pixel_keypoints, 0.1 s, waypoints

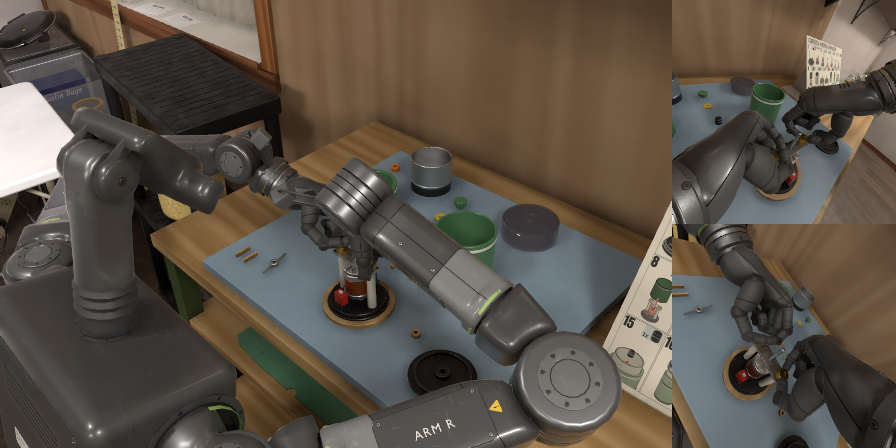R 54 65 988, 6 81 58, 33 -57 75, 5, tips 18 33 106, 18 61 109, 6 45 70, -10 41 62, -22 41 56. L 13 41 1017, 29 91 -30, -95 23 -20, 0, tips 20 -41 104, 19 -53 105, 7 -43 69, -10 -41 61, -22 -40 56. Base. Camera 745, -6 -81 -59

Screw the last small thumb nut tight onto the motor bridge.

R532462501532574499538556502t492498500i507502500m500500499r500500500l501500499 L485440504499549503515544504t498501501i499499502m500500500r501500500l501500500 B500500500
